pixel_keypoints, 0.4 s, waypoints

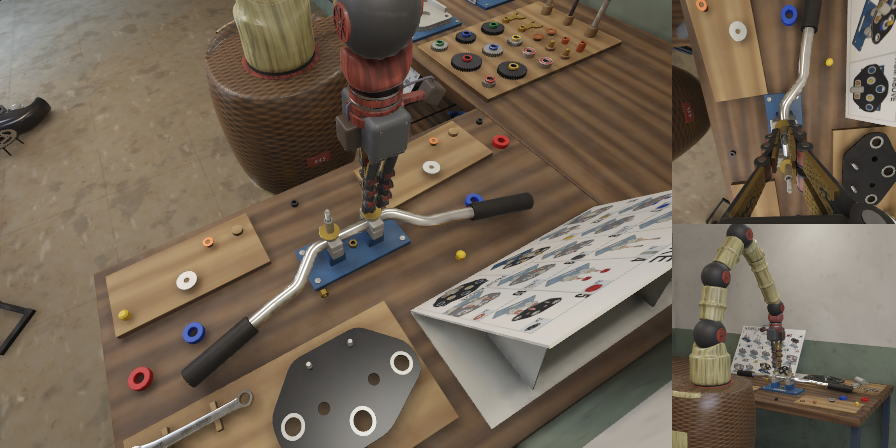R 58 -46 568, 6 57 82, 42 73 -54, 11. Camera 1422, -7 -57 -82

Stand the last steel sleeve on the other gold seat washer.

R535374509531452502537465512
